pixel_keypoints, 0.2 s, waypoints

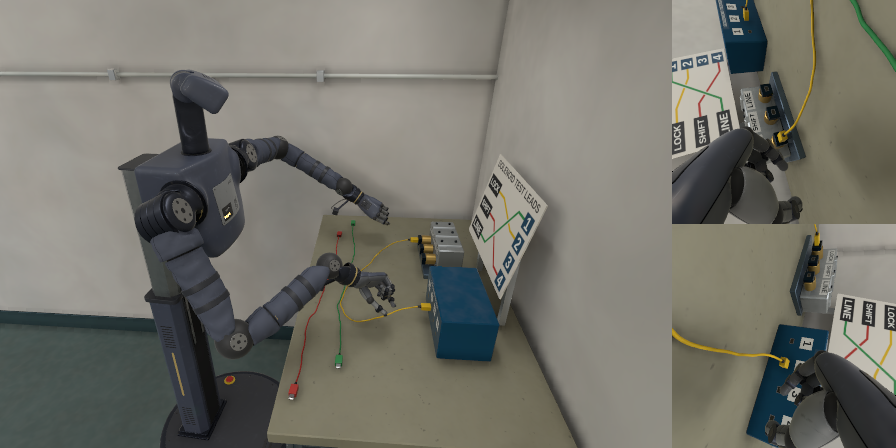R 151 243 1174, 60 79 -13, 59 -33 74, 20, tips 15 22 124, 15 71 125, 7 44 74, -10 40 66, -22 39 59. L 201 -16 1677, 69 37 62, -44 -48 76, 20, tips 15 -22 124, 15 -72 125, 7 -43 74, -10 -41 66, -22 -39 59. Base. Camera 856, 0 -89 -46

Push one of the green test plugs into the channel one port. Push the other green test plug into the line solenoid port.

R524574499543630496551620495t500500500i500500500m500500499r500500500l501499500 L526475502542488502546493508t500500500i500500500m500500500r500500500l501500500 B500500500
